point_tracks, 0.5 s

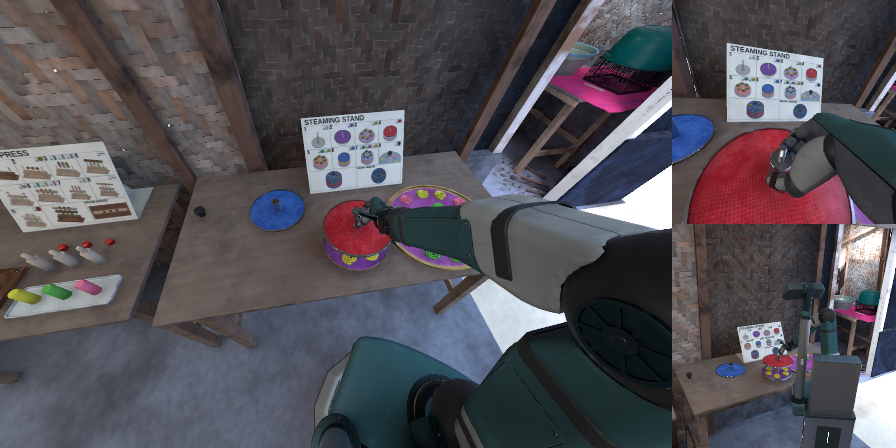R 72 -16 696, -47 36 80, 38 -74 56, 24, tips 15 26 124, 21 65 125, 4 66 126. Base. Head 24 53. Camera 708, 0 -60 -80
0: (383.3, 200.9, 0.600)
1: (355.9, 223.2, 0.683)
2: (360.5, 212.9, 0.708)
3: (0.015, 0.026, 0.124)
4: (0.021, 0.065, 0.125)
5: (0.004, 0.066, 0.126)
base: (0.000, 0.000, 0.000)
head: (0.422, 0.921)

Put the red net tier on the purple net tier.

0: (380.9, 210.8, 0.632)
1: (355.9, 229.1, 0.720)
2: (358.7, 222.5, 0.737)
3: (0.016, 0.044, 0.119)
4: (0.021, 0.054, 0.122)
5: (0.005, 0.059, 0.123)
